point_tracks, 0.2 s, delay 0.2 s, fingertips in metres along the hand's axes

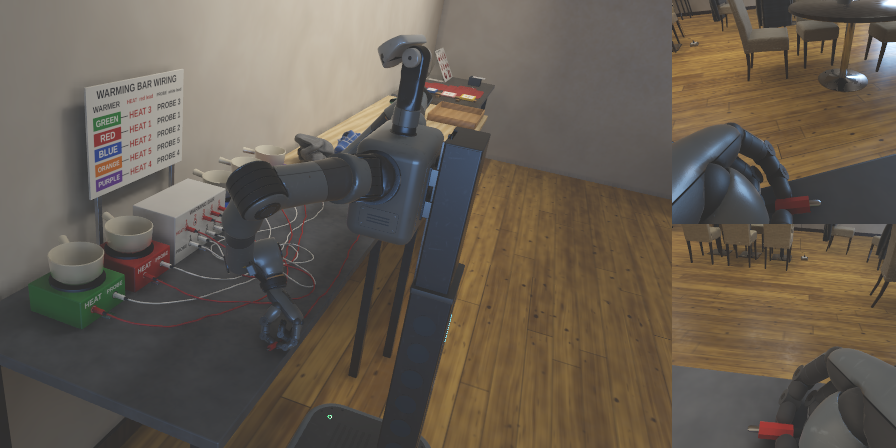R 137 -42 2122, 6 60 80, 82 43 -38, 0, tips 16 33 107, 25 55 108, 6 44 69, -13 40 60. L -141 286 1321, -35 93 -7, -93 -33 16, 0, tips 17 -33 107, 25 -56 108, 6 -44 69, -13 -39 61. Base. Camera 827, 13 -90 -41
0: (371.3, 191.0, 2.026)
1: (369.5, 210.6, 2.126)
2: (374.0, 212.8, 2.119)
3 thumb: (0.016, 0.033, 0.107)
4 index: (0.025, 0.055, 0.108)
5 middle: (0.006, 0.044, 0.069)
6 ring: (-0.013, 0.040, 0.060)
10: (292.6, 297.8, 1.330)
11: (270.3, 345.2, 1.323)
12: (278.2, 348.3, 1.320)
13 thumb: (0.017, -0.033, 0.107)
14 index: (0.025, -0.056, 0.108)
15 middle: (0.006, -0.044, 0.069)
16 ring: (-0.013, -0.039, 0.061)
base: (0.000, 0.000, 0.000)

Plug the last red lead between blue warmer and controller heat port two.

0: (372.6, 184.1, 2.010)
1: (370.7, 203.9, 2.111)
2: (375.4, 206.3, 2.103)
3 thumb: (0.018, 0.036, 0.106)
4 index: (0.025, 0.051, 0.107)
5 middle: (0.006, 0.045, 0.065)
6 ring: (-0.013, 0.041, 0.058)
10: (295.2, 286.6, 1.321)
11: (272.6, 334.2, 1.313)
12: (280.5, 337.4, 1.310)
13 thumb: (0.018, -0.037, 0.106)
14 index: (0.025, -0.052, 0.107)
15 middle: (0.006, -0.044, 0.066)
16 ring: (-0.013, -0.042, 0.058)
